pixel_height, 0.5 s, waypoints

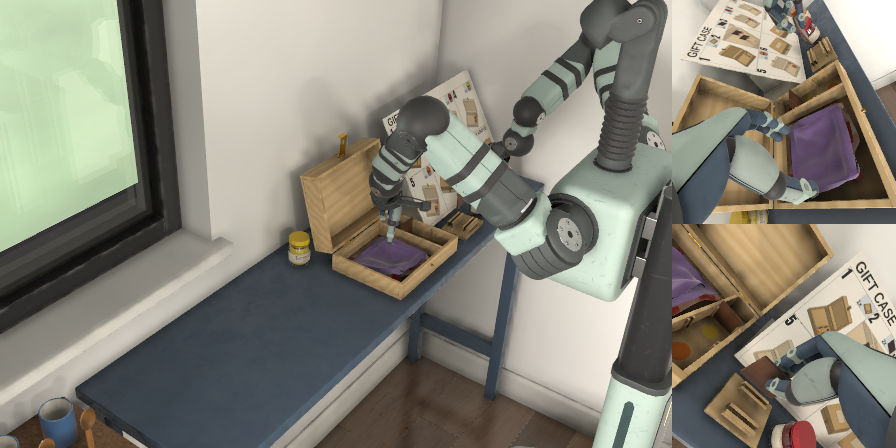R 331 997 1729, -8 100 4, -81 -9 58, 0, tips 13 32 104, 20 44 106, 5 45 105, -9 36 47. L 147 988 1539, 0 100 -1, -14 -1 -99, 62, tips 12 -2 104, 20 -76 105, 5 -77 105, -9 -34 55. Base. Camera 1119, 1 54 84, 100 -2 0

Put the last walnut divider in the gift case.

R436206108500501500501t502512496i498494498m500496498r500500500 L390229132500500500499t500499500i500501500m500500500r500500500 B500500500
